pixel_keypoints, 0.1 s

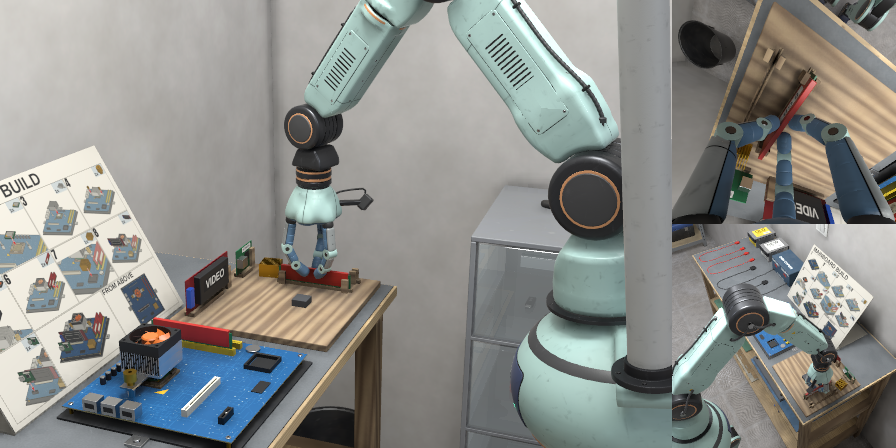R -39 75 1498, -1 94 33, -34 31 -89, 13, tips 0 -14 146, 12 7 147, -13 8 147. Base. Camera 605, 0 -95 -32

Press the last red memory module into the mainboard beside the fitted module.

R478460499480555496474562502t500504500i495497499m504497500 B500500500
